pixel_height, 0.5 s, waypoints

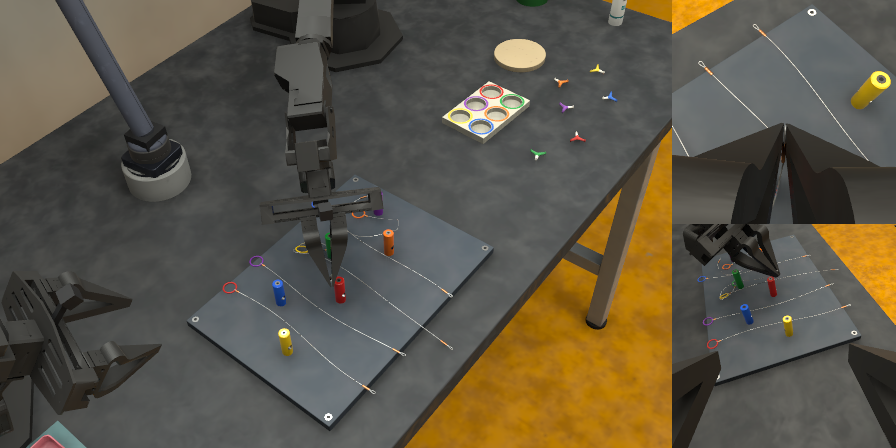R -247 626 465, 65 58 49, 57 6 -82, 66. L -58 752 626, 7 77 -63, -99 0 -11, 1. Camera 819, -5 72 69, 100 7 0

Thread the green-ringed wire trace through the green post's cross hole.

R133328193500500500500 L335293063500500500499
